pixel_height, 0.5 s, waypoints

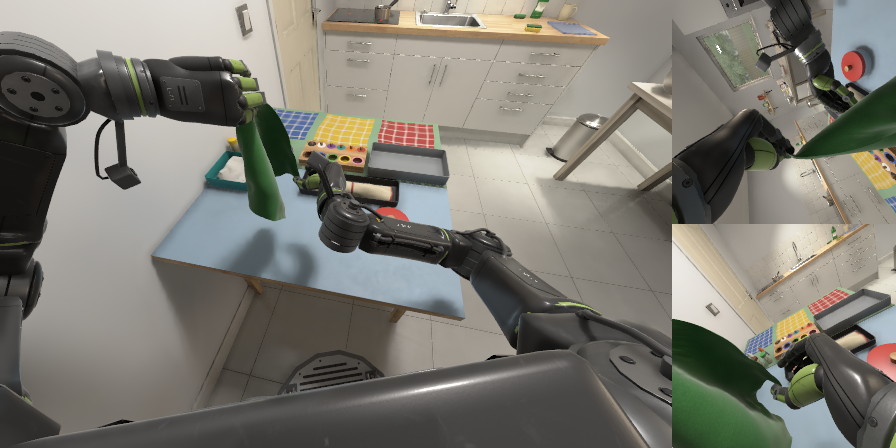R -72 340 406, -73 38 56, 61 0 79, 28, tips 15 25 124, 21 68 126, 4 68 125, -12 69 121, -27 71 109. L -141 175 383, 24 38 89, -96 0 26, 0, tips 9 -50 122, 21 -47 125, 2 -54 128, -12 -47 122, -28 -49 109. Base. Camera 577, 0 79 61, 100 0 0

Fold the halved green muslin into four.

R300173223500500500501t500500500i500500500m500500500r500501500l500500500 L250105402500500500500t511470481i497520489m504518490r500499500l500500500 B500500500
